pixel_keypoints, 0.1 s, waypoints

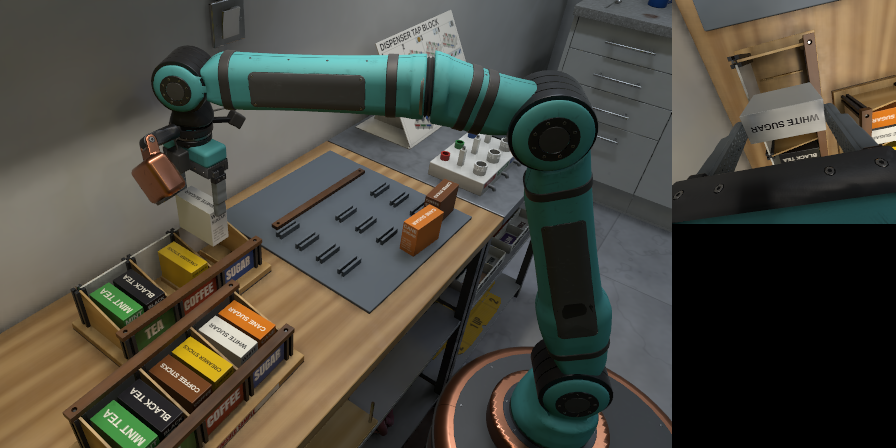R -244 -48 986, -5 79 61, 80 40 -45, 91. Camera 780, 5 -79 -62

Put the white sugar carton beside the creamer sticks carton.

R359402525347469522386503525
